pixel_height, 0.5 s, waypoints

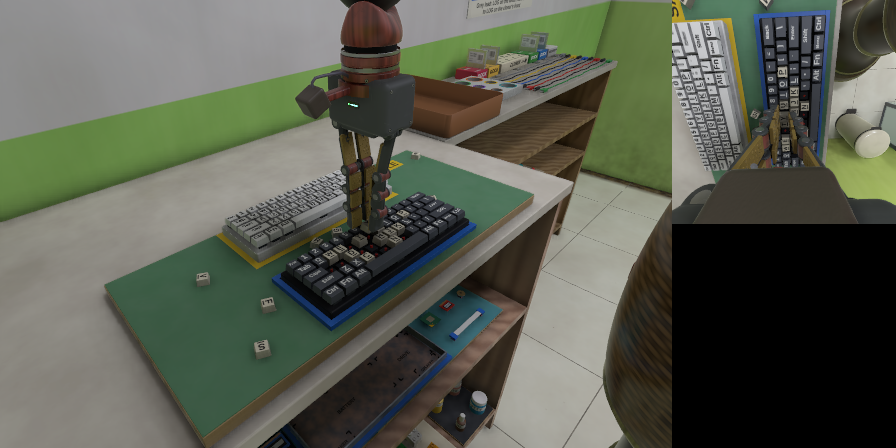R 34 283 460, 0 100 0, 67 0 -74, 14. Camera 364, -2 54 84, 100 3 0

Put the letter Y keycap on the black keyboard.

R368219070499500501499
